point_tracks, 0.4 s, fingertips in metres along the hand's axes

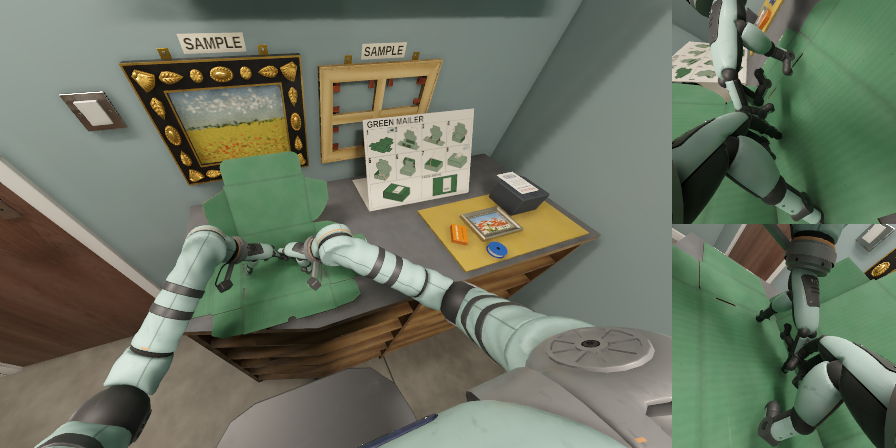R -114 114 618, -14 61 78, -85 -47 22, 28, tips 13 11 90, 13 67 92, 5 36 62. L -197 115 639, -10 54 84, -86 38 -35, 61, tips 12 12 103, 13 -87 104, 6 -37 63. Base. Head -18 44. Camera 564, 2 -67 -74
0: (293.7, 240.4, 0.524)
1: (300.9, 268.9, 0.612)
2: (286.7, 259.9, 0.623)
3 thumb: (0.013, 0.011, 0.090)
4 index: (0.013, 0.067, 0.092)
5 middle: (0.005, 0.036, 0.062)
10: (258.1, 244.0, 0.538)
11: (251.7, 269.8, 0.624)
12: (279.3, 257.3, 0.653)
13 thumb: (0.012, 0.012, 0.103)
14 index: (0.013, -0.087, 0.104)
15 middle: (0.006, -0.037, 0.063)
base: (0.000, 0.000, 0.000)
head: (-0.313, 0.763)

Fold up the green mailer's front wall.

0: (293.9, 242.0, 0.503)
1: (301.4, 271.3, 0.591)
2: (286.2, 262.4, 0.600)
3 thumb: (0.013, 0.012, 0.090)
5 middle: (0.006, 0.036, 0.062)
10: (258.8, 248.2, 0.551)
11: (254.8, 272.2, 0.639)
12: (276.9, 262.2, 0.662)
13 thumb: (0.021, -0.001, 0.106)
14 index: (0.017, -0.073, 0.107)
15 middle: (0.005, -0.037, 0.063)
